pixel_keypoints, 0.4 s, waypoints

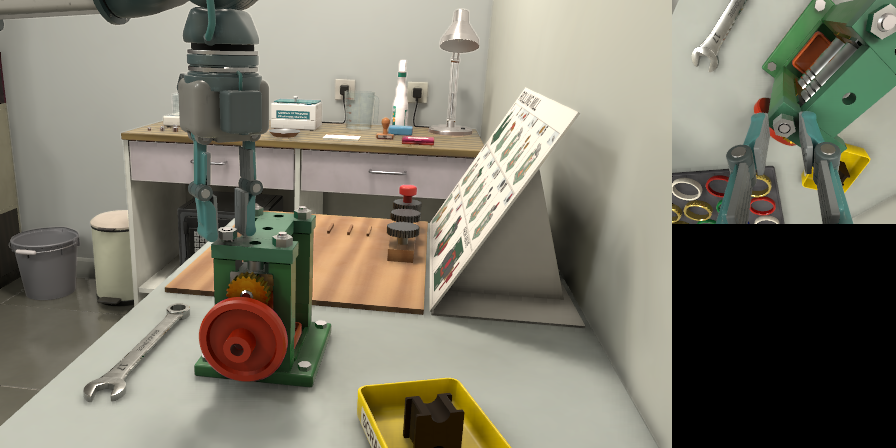R -106 -3 609, -3 96 28, 84 -13 53, 25. Base. Camera 336, 3 -96 -28

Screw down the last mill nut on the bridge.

R388306500381496511401492490
